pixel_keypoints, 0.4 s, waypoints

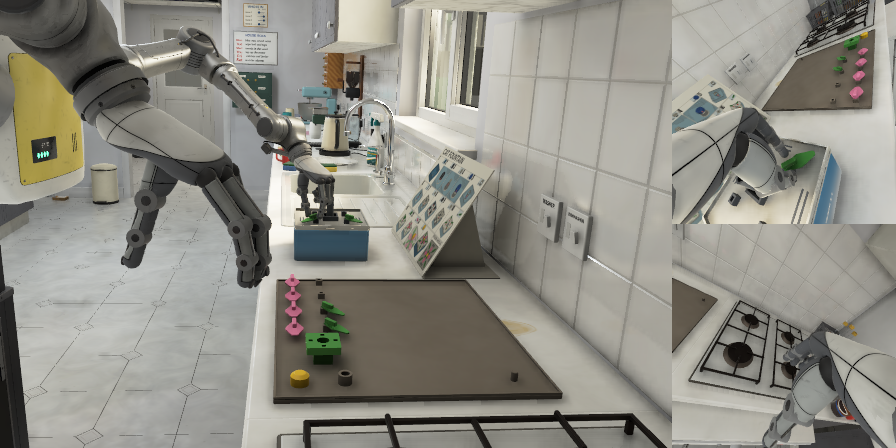R -131 33 555, -3 97 25, 97 9 -23, 104, tips 9 -10 133, 25 112 135, 6 113 135, -11 113 131. L -57 -29 1534, -2 98 18, -78 -13 61, 11, tips 15 -31 134, 17 -70 135, 7 -47 78, -11 -44 71. Base. Camera 479, 3 -97 -25

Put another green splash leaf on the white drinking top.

R355358498299541498421563501t500500500i500500500m500500500r500500500 L478410499472478501483481498t500500500i500500500m500500502r500500500 B500500500
